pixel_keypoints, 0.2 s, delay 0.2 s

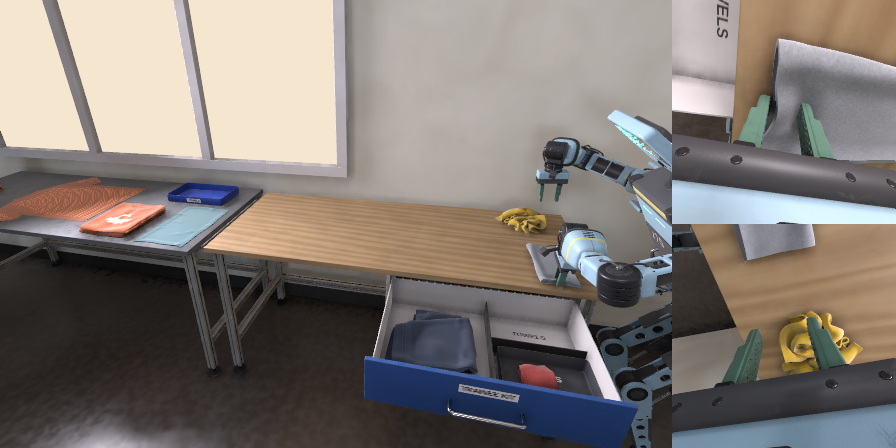R 900 -109 1633, 9 90 43, -96 -3 26, 50. L 825 205 1429, 6 84 54, 25 -54 81, 32. Base. Camera 1031, -3 -90 -44

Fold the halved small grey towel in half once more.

R714420500 L728544503719576500721587507 B500500500
